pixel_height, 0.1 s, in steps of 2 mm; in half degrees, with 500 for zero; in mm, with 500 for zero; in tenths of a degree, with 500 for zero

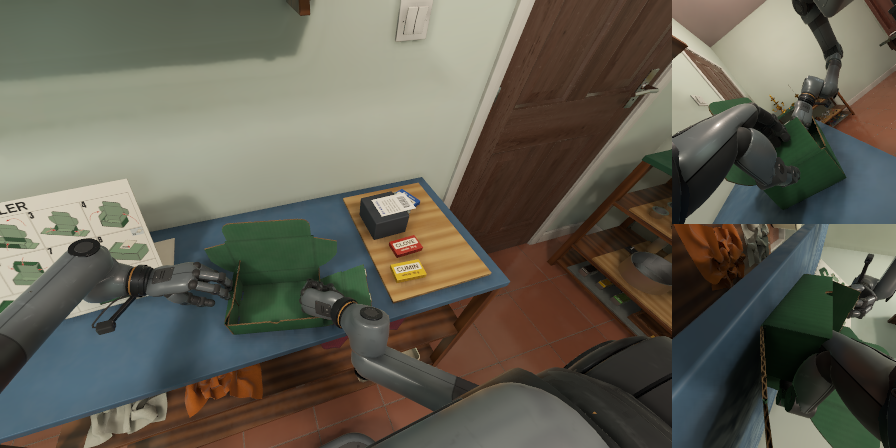R -46 638 373, -4 48 87, -100 1 -5, 0, tips 15 34 108, 24 49 108, 6 45 64, -14 43 57. L -267 567 307, 59 81 9, -80 59 -12, 41, tips 17 -18 124, 26 -74 125, 6 -76 125, -13 -40 67. Base. Camera 1448, 0 73 68, 100 0 0

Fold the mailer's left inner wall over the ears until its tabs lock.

R318286403504500500500t504513494i499491494m500500500r500500500 L222296436498504510501t500501500i500499500m500500499r500500500 B500500500
